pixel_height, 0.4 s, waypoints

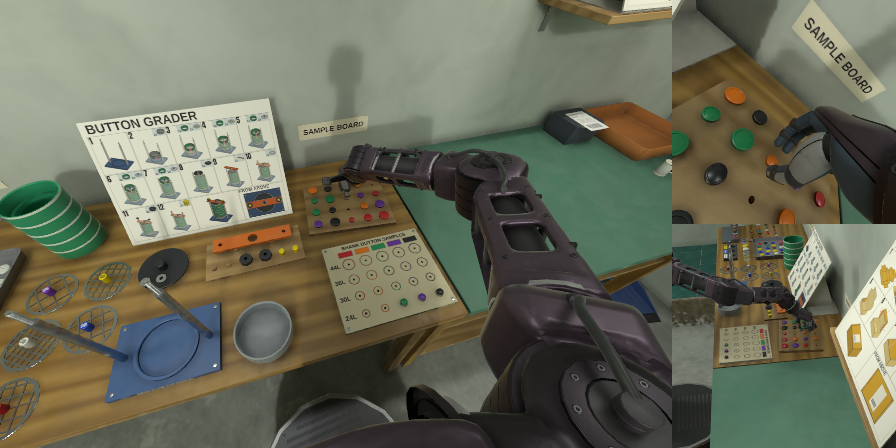R 26 545 560, 0 100 0, -17 0 99, 23, tips 12 22 105, 20 57 105, 6 57 105, -8 33 56, -18 33 50. Base. Head -20 51. Camera 582, 0 78 63, 100 0 0

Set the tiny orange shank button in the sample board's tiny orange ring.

R345194025500500500487t500507499i500494500m500495500r500500500l500500500 E501500
